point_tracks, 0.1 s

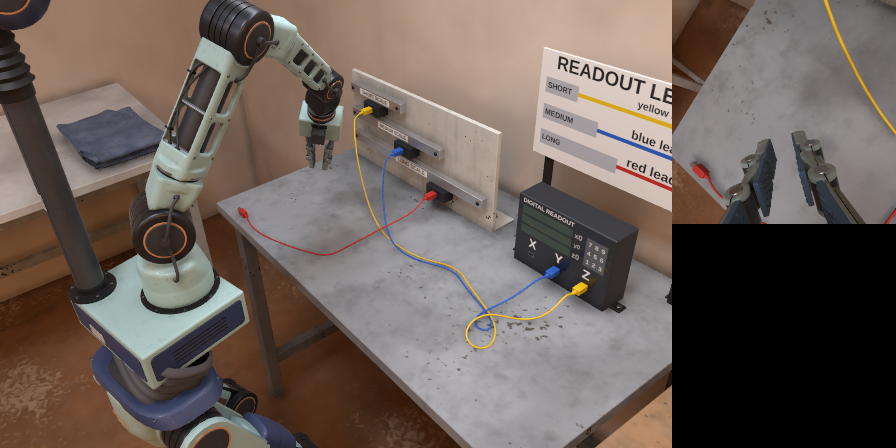R -42 -158 1563, -5 51 86, 99 15 -3, 20. Base. Camera 919, -8 -82 -56
0: (319.6, 128.8, 1.460)
1: (310.1, 158.3, 1.564)
2: (326.0, 160.8, 1.563)
base: (0.000, 0.000, 0.000)

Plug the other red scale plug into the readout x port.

0: (307.1, 128.6, 1.472)
1: (293.1, 159.0, 1.569)
2: (309.1, 161.0, 1.574)
